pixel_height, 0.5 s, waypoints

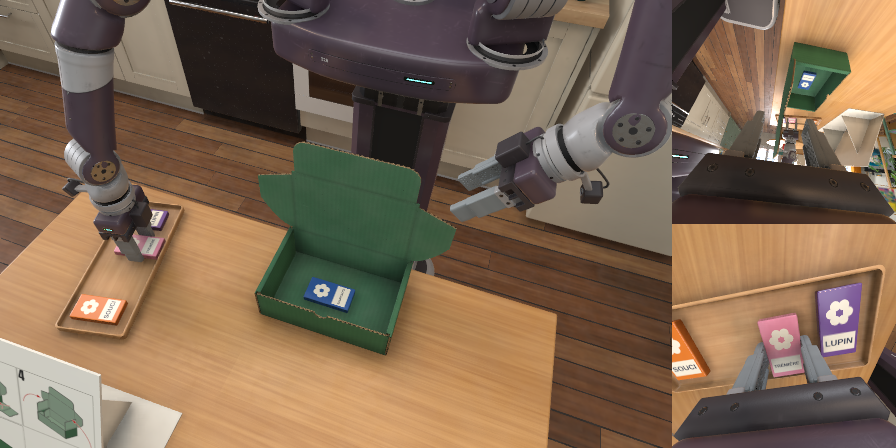R -371 722 528, 1 100 0, 13 -1 99, 45. L 193 481 443, -61 76 21, -34 -1 -94, 54. Base. Camera 741, 1 78 63, 100 -1 0

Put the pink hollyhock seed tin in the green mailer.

R168235080501508501490 L466194260 B500500500
